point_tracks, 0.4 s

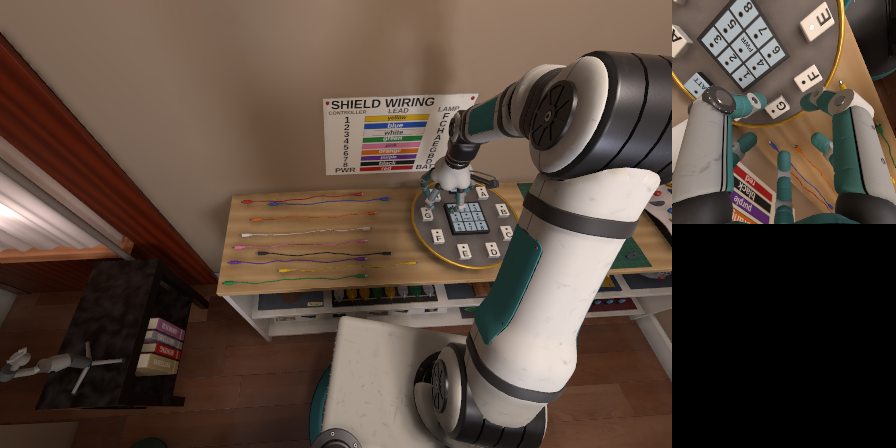R 306 -76 847, 7 52 85, -100 9 3, 71, tips 0 -44 146, 41 -13 147, 25 35 147, -25 35 147, -41 -13 147. Base. Camera 864, 0 -53 -85
0: (452.6, 168.2, 0.745)
1: (457.5, 195.1, 0.846)
2: (425.5, 198.1, 0.848)
3: (0.000, -0.044, 0.146)
4: (0.041, -0.013, 0.147)
5: (0.025, 0.035, 0.147)
6: (-0.025, 0.035, 0.147)
7: (-0.041, -0.013, 0.147)
base: (0.000, 0.000, 0.000)

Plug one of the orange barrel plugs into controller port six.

0: (441.6, 166.9, 0.753)
1: (445.8, 194.0, 0.853)
2: (418.9, 196.7, 0.856)
3: (0.000, -0.037, 0.146)
4: (0.034, -0.011, 0.147)
5: (0.021, 0.029, 0.147)
6: (-0.021, 0.029, 0.147)
7: (-0.033, -0.011, 0.147)
